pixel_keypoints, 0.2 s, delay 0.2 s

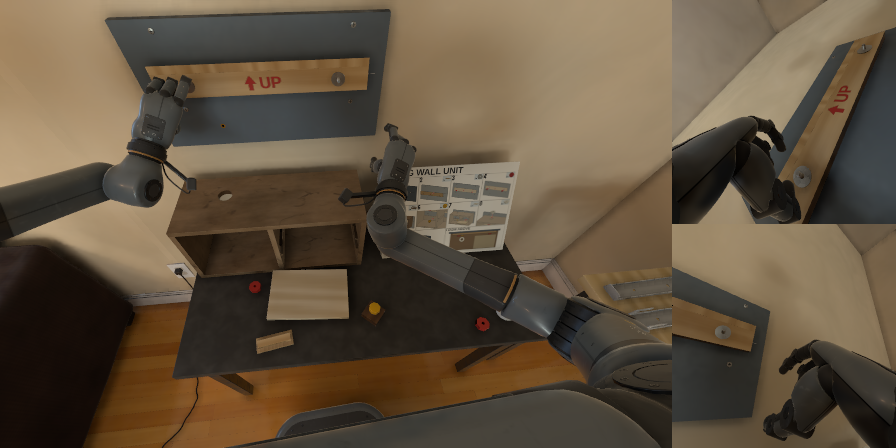R 111 -183 653, -10 -48 87, 45 -80 -39, 40, tips 17 8 124, 27 86 125, 6 44 74, -13 40 67. L -333 -278 590, -9 -78 62, -50 58 65, 25, tips 17 -18 107, 27 -75 109, 6 -44 74, -13 -40 67. Base. Head -9 52. Camera 810, 0 -62 -78

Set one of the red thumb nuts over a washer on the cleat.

R592447520566452523576425545t500505500i499491500m500500500r500500499 L327351500343320503345288496t500500500i500500500m500500500r500500499 B500500500
